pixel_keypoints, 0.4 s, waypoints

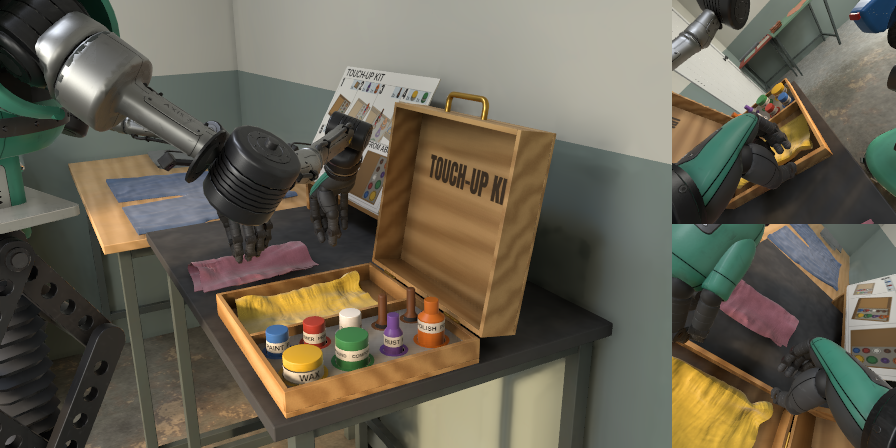R -14 24 1217, 9 98 19, -38 -14 91, 25, tips 15 27 124, 21 67 125, 4 67 125, -13 67 122, -28 68 110. L -172 50 1161, 10 98 20, -42 -14 90, 21, tips 15 -29 124, 21 -65 126, 4 -65 126, -13 -65 121, -27 -67 109. Base. Camera 509, -3 -95 -31

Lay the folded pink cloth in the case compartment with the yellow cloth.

R453402602461491609454484605t500500500i500501500m500501500r500499500l500500500 L364421600369506605375514605t500500500i500500500m500500500r500500500 B500500500
